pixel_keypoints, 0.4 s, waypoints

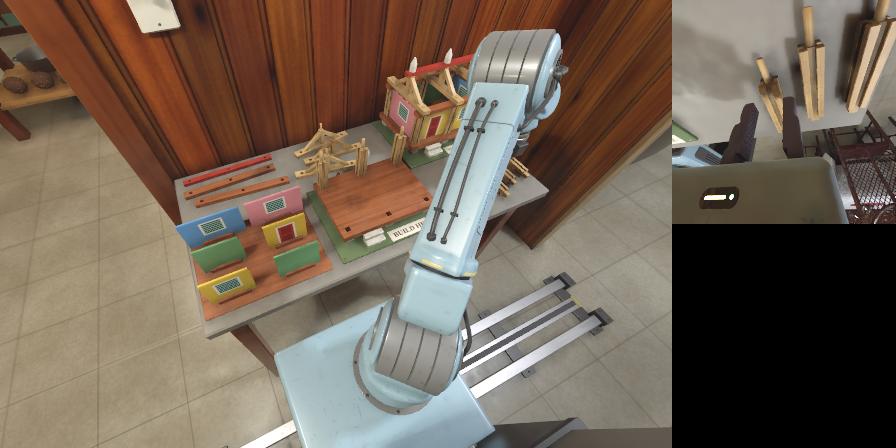R 440 -168 820, 0 58 82, 91 -33 24, 30. Base. Camera 611, 0 -58 -81

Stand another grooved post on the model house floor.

R673368532645424528659416528 B500500500
